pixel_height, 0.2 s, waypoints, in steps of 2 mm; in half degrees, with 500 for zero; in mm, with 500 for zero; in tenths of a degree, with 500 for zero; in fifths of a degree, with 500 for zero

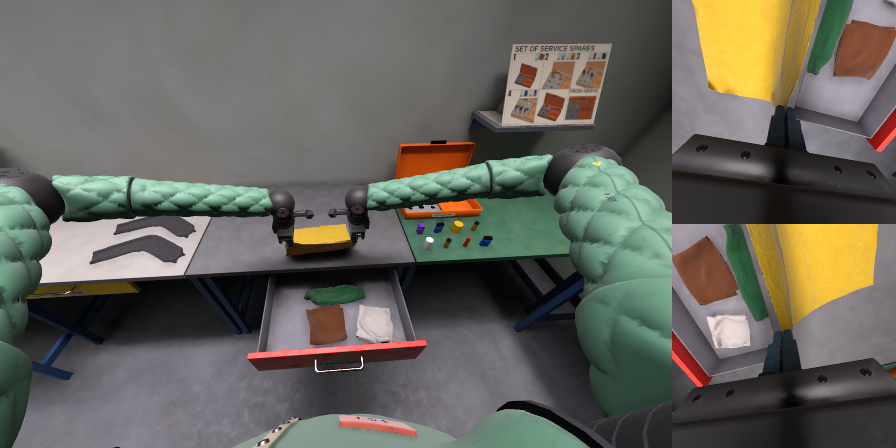R 70 644 571, -1 100 10, -7 -10 99, 1. L -171 643 554, 0 99 10, 7 10 -99, 2. Base. Head -5 44. Camera 1580, 0 70 71, 100 0 0

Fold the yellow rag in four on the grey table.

R351231470500500500499 L290236470492496500498 B500500500 E499500
